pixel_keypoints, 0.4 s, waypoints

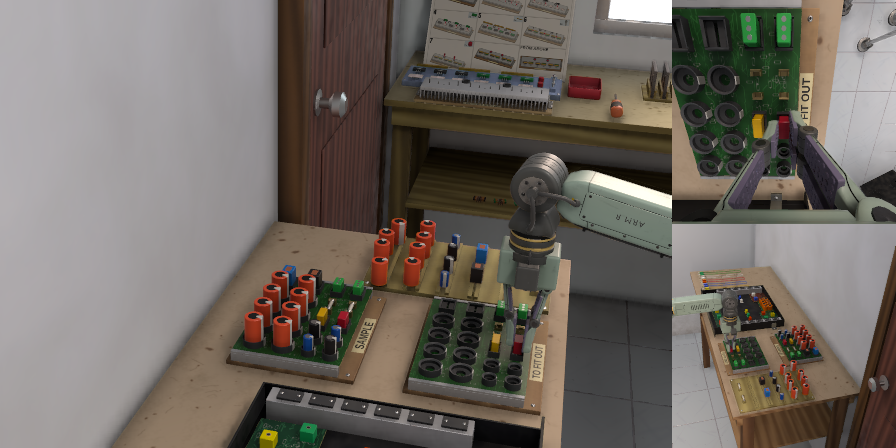R 274 165 1424, -3 90 43, 97 13 -21, 12. Base. Camera 809, 3 -90 -43

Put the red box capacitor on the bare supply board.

R690561501665662503696669501 B500500500
